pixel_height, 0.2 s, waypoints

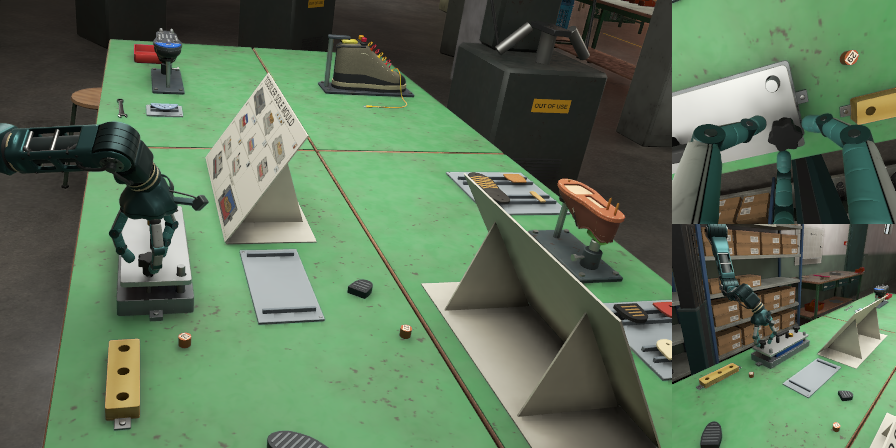R -273 638 1083, 0 100 -1, -50 -1 -87, 49, tips 0 -33 153, 29 17 153, -28 16 152. Base. Camera 746, 5 44 90, 99 -11 0

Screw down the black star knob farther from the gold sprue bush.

R148256108501412499501t500501500i500500500m500500500 B500500500
